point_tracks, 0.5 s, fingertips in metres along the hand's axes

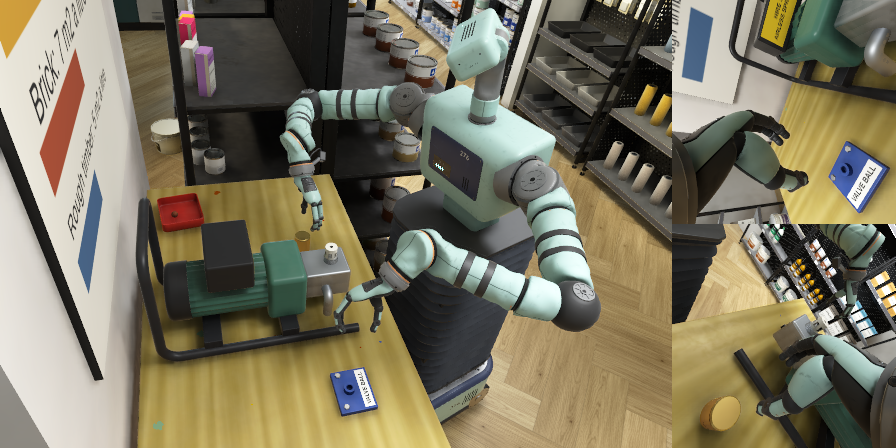R -69 -14 1311, -14 79 60, 44 59 -68, 61, tips 12 3 105, 20 76 106, 5 76 105. L 44 205 1001, -12 95 29, 99 7 16, 49, tips 12 -8 104, 20 -70 105, 5 -70 105. Base. Camera 963, 7 -77 -63
0: (314.1, 179.1, 1.239)
1: (302.6, 208.7, 1.338)
2: (315.0, 226.8, 1.284)
3 thumb: (0.012, 0.003, 0.105)
4 index: (0.020, 0.076, 0.106)
5 middle: (0.005, 0.076, 0.105)
10: (365.1, 270.3, 0.966)
11: (374.0, 326.2, 1.007)
12: (340.1, 324.8, 0.996)
13 thumb: (0.012, -0.008, 0.104)
14 index: (0.020, -0.070, 0.105)
15 middle: (0.005, -0.070, 0.105)
base: (0.000, 0.000, 0.000)

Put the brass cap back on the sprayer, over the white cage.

0: (303.2, 184.7, 1.287)
1: (295.0, 212.0, 1.390)
2: (309.0, 230.0, 1.335)
3 thumb: (0.013, 0.000, 0.105)
4 index: (0.020, 0.078, 0.106)
5 middle: (0.005, 0.078, 0.105)
10: (365.0, 270.3, 0.967)
11: (373.9, 326.2, 1.007)
12: (340.1, 324.8, 0.996)
13 thumb: (0.012, -0.009, 0.104)
